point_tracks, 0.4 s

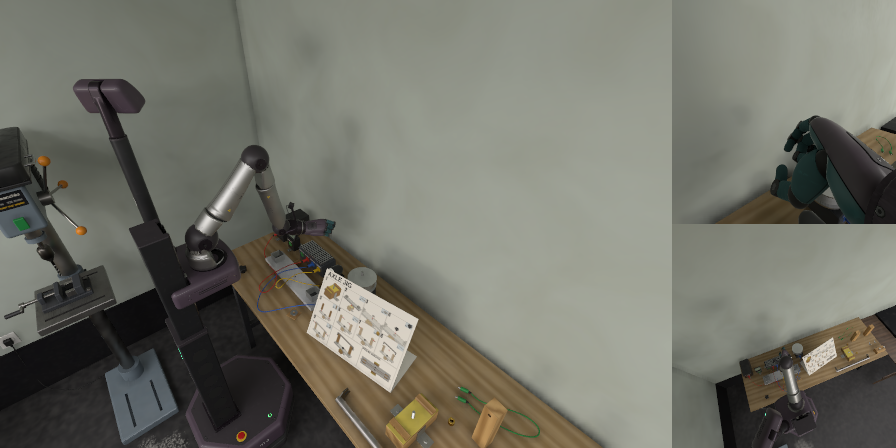R -31 20 1603, 52 23 82, 85 -22 -48, 11, tips 17 29 106, 17 65 108, 6 43 74, -10 40 66, -21 39 59. Base. Camera 1229, -3 -82 -57
0: (313.4, 221.1, 1.504)
1: (325.4, 228.0, 1.610)
2: (331.1, 226.5, 1.595)
3: (0.017, 0.029, 0.106)
4: (0.017, 0.065, 0.108)
5: (0.006, 0.043, 0.074)
6: (-0.010, 0.040, 0.066)
7: (-0.021, 0.039, 0.059)
base: (0.000, 0.000, 0.000)

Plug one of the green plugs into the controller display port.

0: (322.9, 222.5, 1.470)
1: (335.4, 229.4, 1.574)
2: (341.0, 227.0, 1.561)
3: (0.017, 0.028, 0.105)
